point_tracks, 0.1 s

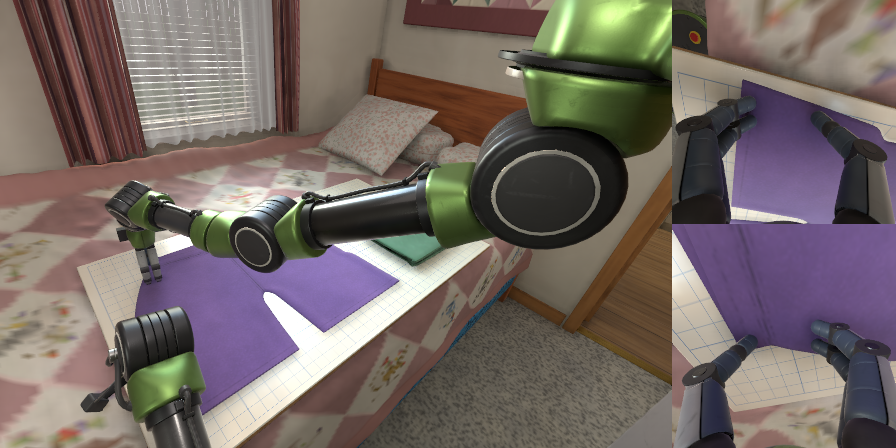R -477 115 832, -9 85 52, 54 48 -69, 59, tips 0 -39 146, 12 38 147, -12 38 147. L -299 310 553, -8 85 52, -79 -37 49, 60, tips 0 39 145, 12 -38 146, -12 -38 146. Base. Camera 614, 9 -84 -53
0: (139.2, 228.5, 0.769)
1: (147.4, 259.1, 0.859)
2: (151.9, 276.9, 0.805)
3: (0.000, -0.039, 0.146)
4: (0.012, 0.038, 0.147)
5: (-0.012, 0.038, 0.147)
10: (144.2, 360.2, 0.490)
11: (148.1, 389.8, 0.572)
12: (172.8, 420.0, 0.533)
13: (0.000, 0.039, 0.145)
14: (0.012, -0.038, 0.146)
15: (-0.012, -0.038, 0.146)
base: (0.000, 0.000, 0.000)

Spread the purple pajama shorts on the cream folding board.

0: (139.7, 230.3, 0.771)
1: (148.2, 262.0, 0.857)
2: (152.1, 277.2, 0.810)
3: (0.000, -0.030, 0.144)
4: (0.012, 0.031, 0.146)
5: (-0.012, 0.031, 0.146)
10: (144.3, 360.8, 0.492)
11: (150.0, 392.5, 0.571)
12: (170.5, 417.6, 0.539)
13: (0.000, 0.028, 0.144)
14: (0.012, -0.030, 0.146)
15: (-0.012, -0.030, 0.146)
